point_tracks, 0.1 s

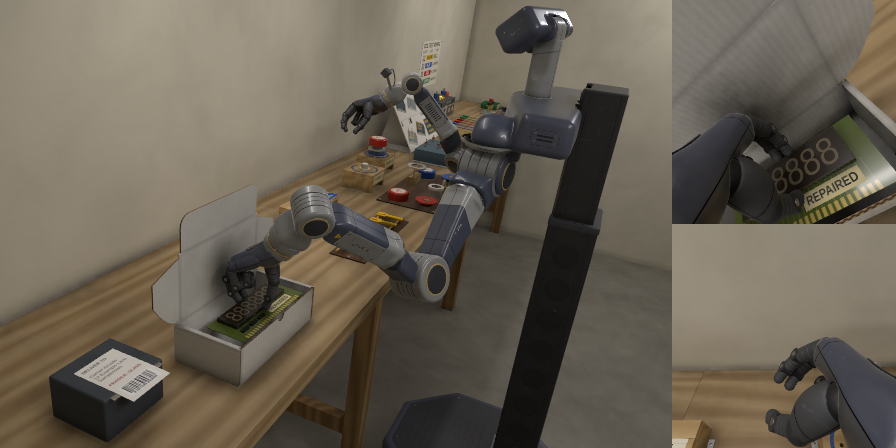R 47 -304 1834, -49 86 -13, -73 -32 60, 30, tips 15 25 124, 24 69 125, 6 70 125, -10 40 66, -22 39 60. L -153 139 1074, -9 92 38, 90 24 -37, 40, tips 15 -20 124, 24 -74 125, 7 -75 125, -10 -42 56, -22 -42 51. Base. Camera 1495, 9 -92 -38
0: (367.9, 95.8, 1.850)
1: (355.7, 129.1, 1.819)
2: (344.0, 125.6, 1.849)
3: (0.015, 0.025, 0.124)
4: (0.024, 0.069, 0.125)
5: (0.006, 0.070, 0.125)
6: (-0.010, 0.040, 0.066)
7: (-0.022, 0.039, 0.060)
10: (255.1, 239.2, 1.028)
11: (266.3, 302.6, 1.063)
12: (239.2, 293.4, 1.085)
13: (0.015, -0.020, 0.124)
14: (0.024, -0.074, 0.125)
15: (0.007, -0.075, 0.125)
16: (-0.010, -0.042, 0.056)
17: (-0.022, -0.042, 0.051)
base: (0.000, 0.000, 0.000)

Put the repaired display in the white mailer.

0: (368.1, 95.8, 1.850)
1: (355.9, 129.0, 1.818)
2: (344.1, 125.5, 1.849)
3: (0.015, 0.024, 0.124)
6: (-0.011, 0.040, 0.066)
7: (-0.021, 0.039, 0.060)
10: (254.5, 252.9, 1.039)
11: (262.1, 314.1, 1.076)
12: (242.0, 307.1, 1.092)
13: (0.016, -0.033, 0.121)
14: (0.023, -0.065, 0.124)
15: (0.006, -0.070, 0.124)
16: (-0.011, -0.042, 0.056)
17: (-0.021, -0.042, 0.051)
